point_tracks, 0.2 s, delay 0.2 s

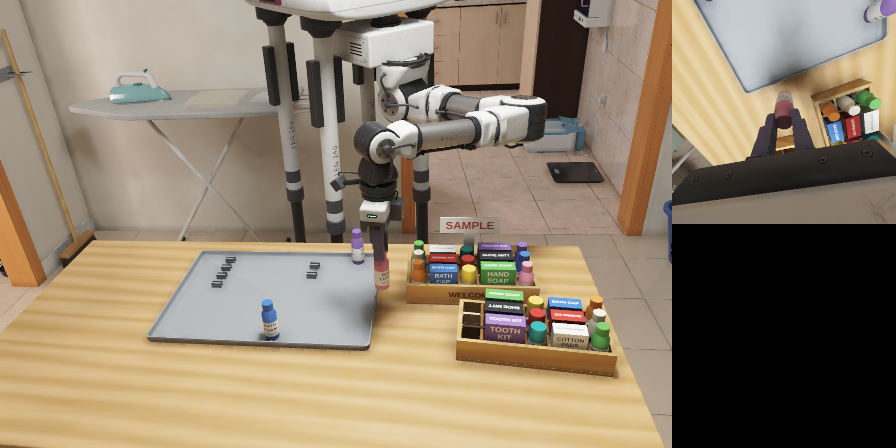R 88 52 1101, 7 88 48, 28 -48 83, 21. Base. Camera 759, -7 -87 -49
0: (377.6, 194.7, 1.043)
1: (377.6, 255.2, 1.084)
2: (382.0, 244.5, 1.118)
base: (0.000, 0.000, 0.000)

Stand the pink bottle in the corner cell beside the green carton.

0: (430.1, 189.1, 1.016)
1: (428.9, 250.1, 1.060)
2: (430.9, 241.6, 1.086)
